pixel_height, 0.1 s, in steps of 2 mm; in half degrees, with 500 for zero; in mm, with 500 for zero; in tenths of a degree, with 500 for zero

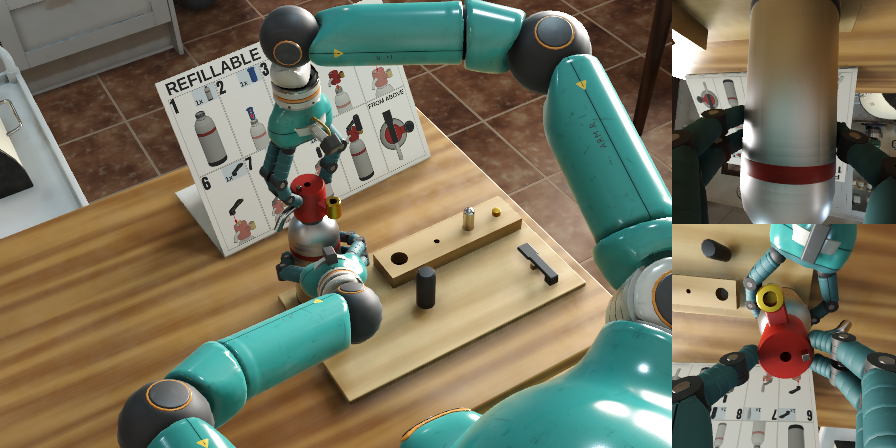R -87 824 901, 1 100 0, -80 1 -60, 39, tips 0 -28 145, 12 27 146, -12 29 146. L -82 956 899, -22 44 87, -97 1 -25, 64, tips 0 45 145, 12 -36 146, -12 -36 147. Base. Camera 1916, -4 71 71, 100 6 0

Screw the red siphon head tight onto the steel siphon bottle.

R307183545500537500485t500516496i500489498m500487497 L318250480500500500485t500463492i500532490m500532491 B500500500
